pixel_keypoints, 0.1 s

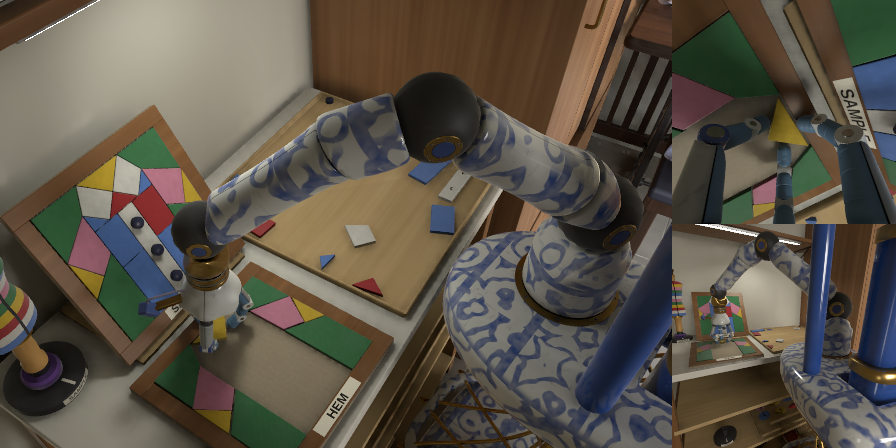R -192 164 964, -8 63 78, 6 -77 63, 37, tips 0 -27 147, 23 13 147, -23 13 147. Base. Camera 845, -1 -68 -73

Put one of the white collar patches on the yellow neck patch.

R370589502372676501380625504t500499500i501500500m500500500 B500500500
